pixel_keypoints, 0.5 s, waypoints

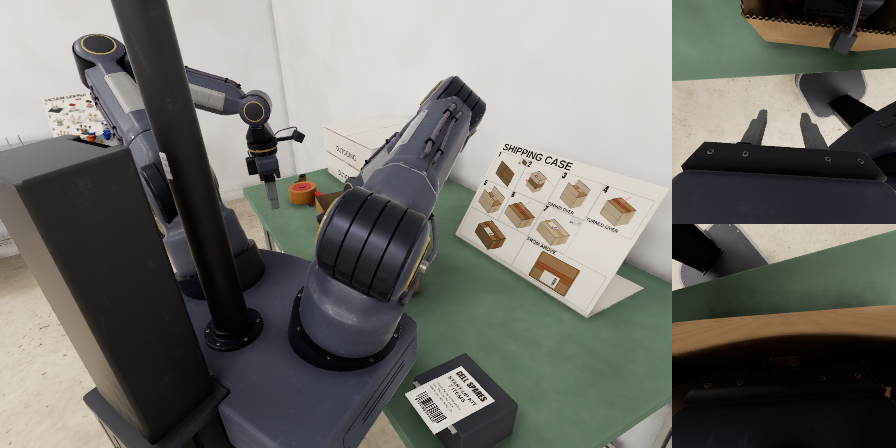R 33 120 1017, -13 90 42, -28 -44 86, 47. L -156 -60 954, 9 87 48, 28 44 -85, 47. Base. Camera 621, -9 -87 -48

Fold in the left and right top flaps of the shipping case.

R516468464 L428393500438470500435455500
